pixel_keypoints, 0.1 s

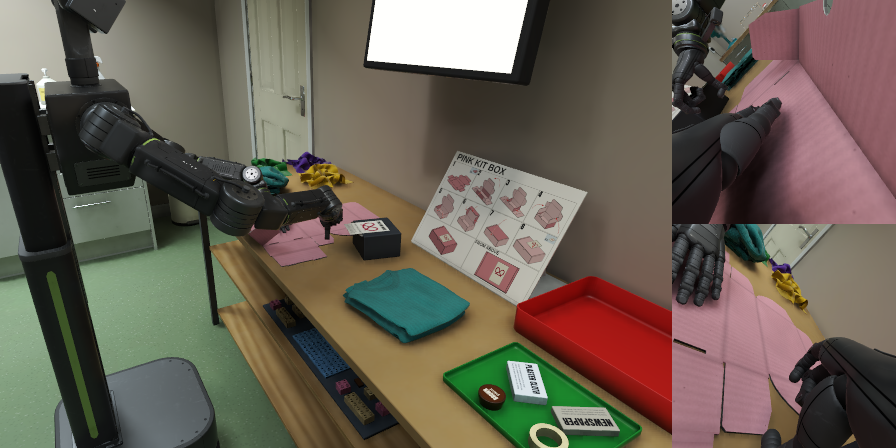R -24 22 1413, 6 79 62, 5 -62 78, 31, tips 13 9 91, 13 69 91, 5 37 62, -8 34 55, -18 33 50. L -217 30 1564, 12 96 24, -55 -14 82, 26, tips 47 -87 62, 22 -121 81, 4 -130 84, -15 -121 82, -34 -104 70. Base. Camera 1379, 0 -92 -40

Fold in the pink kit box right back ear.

R490467505492524502494506507t500500500i500500500m500500500r499500500l500500500 L428466501431516501435519509t500500500i499505505m507530521r502510509l500500500 B500500500
